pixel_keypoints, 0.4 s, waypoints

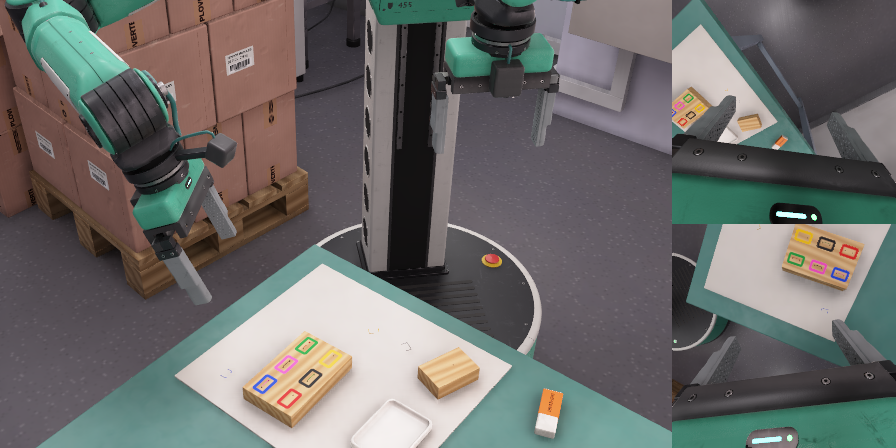R -145 42 1001, 37 77 52, -14 60 -79, 110. L 181 -103 1007, 0 80 60, 99 -8 10, 110. Camera 751, 0 -80 -60

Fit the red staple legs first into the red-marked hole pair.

R429434426478514436415621449 L662230500703364500597376500
